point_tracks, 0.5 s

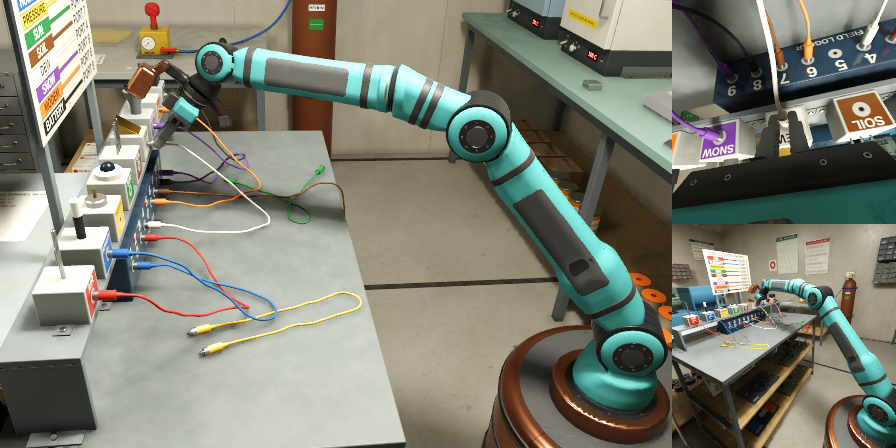R -390 -184 1356, -66 69 30, 13 51 -85, 13. Base. Camera 1521, 4 -86 -51
0: (190.3, 99.2, 1.319)
1: (159.1, 136.9, 1.370)
2: (157.4, 142.8, 1.342)
base: (0.000, 0.000, 0.000)

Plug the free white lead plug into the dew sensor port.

0: (187.5, 100.4, 1.320)
1: (155.3, 138.5, 1.365)
2: (154.2, 142.1, 1.347)
